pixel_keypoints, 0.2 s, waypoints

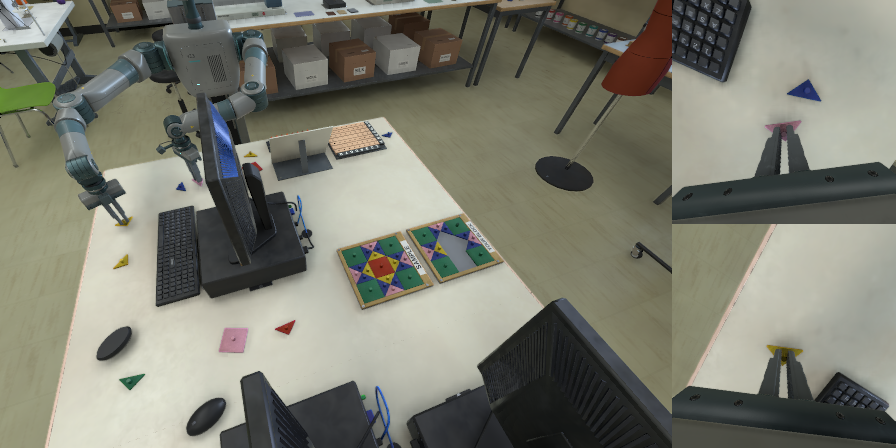R -843 -16 1217, -1 65 76, 72 -52 45, 11. L -620 -205 1379, 0 65 76, -79 -47 40, 11. Base. Camera 959, 0 -65 -76

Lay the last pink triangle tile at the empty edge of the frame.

R269438471283474475289471471 L350378477359411476361413481 B500500500
